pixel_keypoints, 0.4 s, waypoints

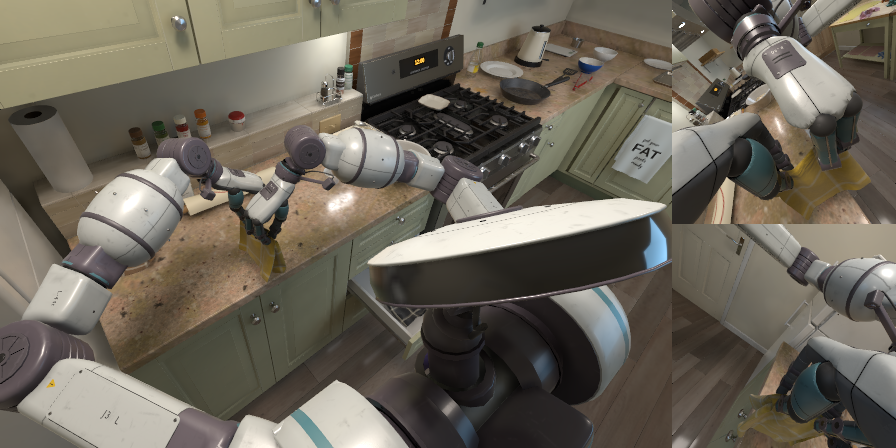R -173 32 903, -11 67 74, -78 40 -48, 0, tips 20 47 154, 28 66 154, 3 61 155. L -231 -22 953, -5 71 71, -79 41 -46, 0, tips 21 -45 154, 30 -63 155, 6 -63 154. Base. Camera 1796, 4 -71 -71

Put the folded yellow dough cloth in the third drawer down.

R431467500t507537483i501479490m504488494 L408434500410490498418483502t505462483i498526488m501511495 B497489500
